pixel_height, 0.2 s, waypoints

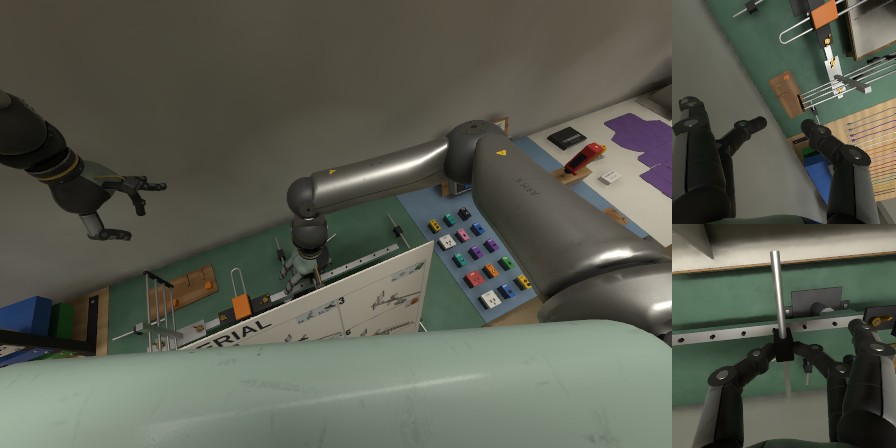R -67 672 248, -6 100 -3, -92 -7 -39, 15, tips 0 -17 144, 23 78 145, 0 16 146, -23 80 145. L -417 435 270, 1 100 0, -11 0 -99, 39, tips 0 29 145, 23 -93 137, 0 -28 146, -23 -103 129. Base. Camera 846, 0 85 52, 100 0 0

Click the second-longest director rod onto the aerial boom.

R300278168500500500485t500529484i500500500m500456470r500500500 L130221411500500500501t500500500i500496496m500501500r500501500 B500500500
